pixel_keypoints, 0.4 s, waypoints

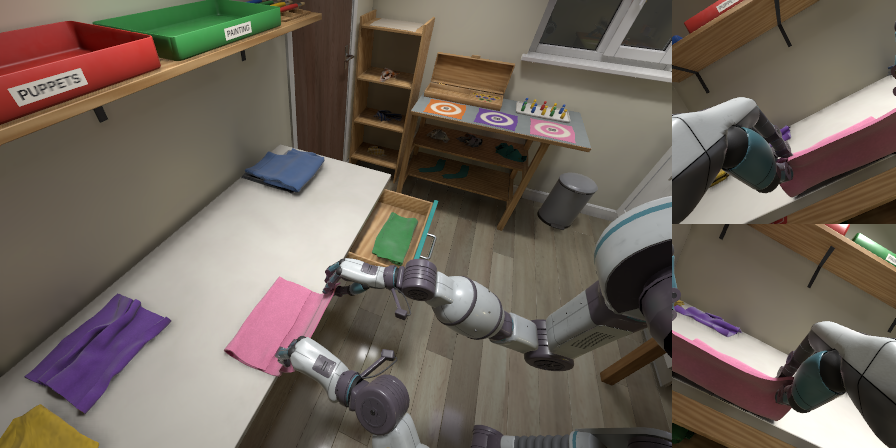R -13 186 900, -60 50 63, -73 -67 -16, 0, tips 20 48 154, 31 67 156, 4 62 154. L -101 319 751, -51 35 79, 73 66 17, 0, tips 20 -46 153, 31 -65 154, 6 -64 154. Base. Camera 1649, 4 -73 -68

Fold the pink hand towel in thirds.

R492544502481585503475579508t506540481i497471486m502488494 L444662505442685504433677510t506464484i498523489m501513493 B500500500
